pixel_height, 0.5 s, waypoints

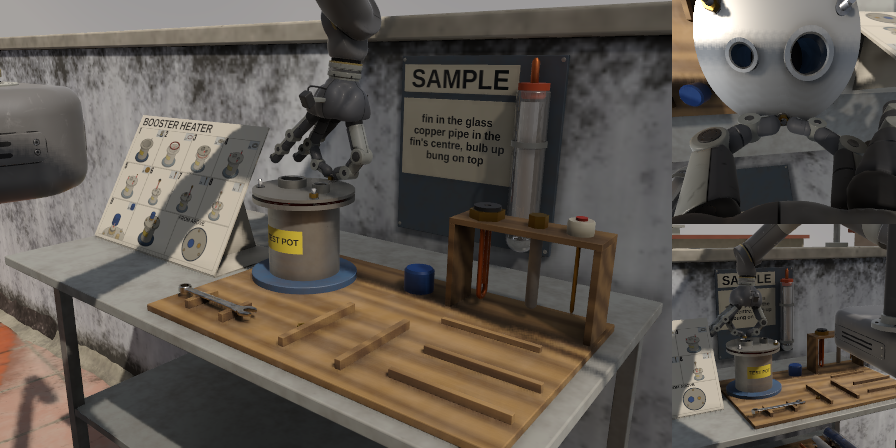R -7 201 1096, -12 99 1, -72 -9 69, 7, tips 0 -17 159, 30 124 157, 0 14 161, -30 124 157. Base. Camera 385, 0 26 97, 100 0 0

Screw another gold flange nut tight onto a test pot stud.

R331175183491587495493t500522484i500490507m500467474r500490509 B500500500
